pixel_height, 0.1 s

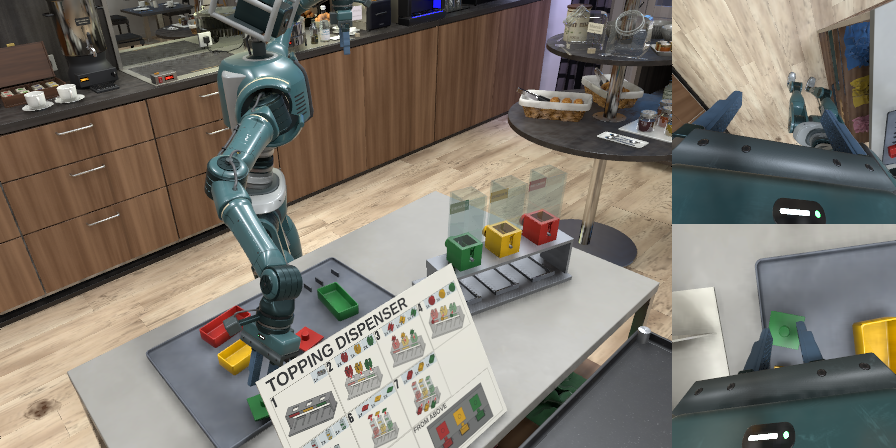R -186 764 726, -26 93 -27, -73 -1 68, 35. L 7 401 1880, 0 100 0, 9 0 -100, 110. Base. Camera 831, -3 50 86, 100 6 0

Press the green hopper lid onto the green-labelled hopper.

R261386062500501500500 L344046430 B500500500
